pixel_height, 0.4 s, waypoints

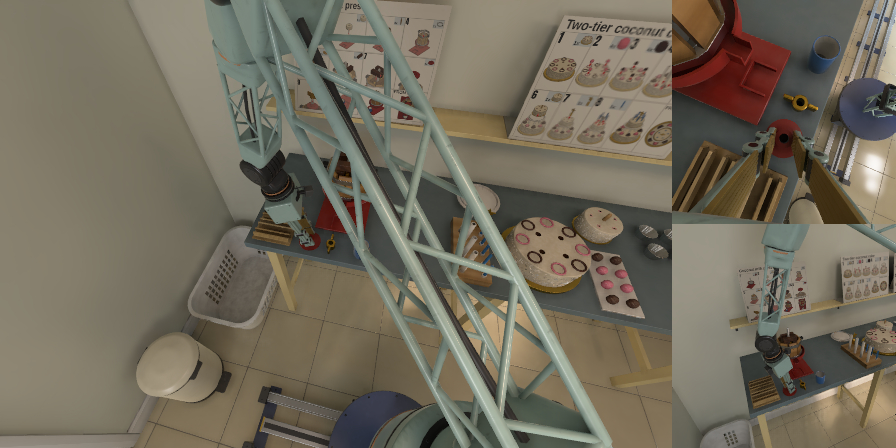R -96 808 542, 25 97 1, 3 0 -100, 32. Base. Camera 844, 0 81 59, 100 0 0

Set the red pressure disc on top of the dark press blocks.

R316202173505480502487 B500500500
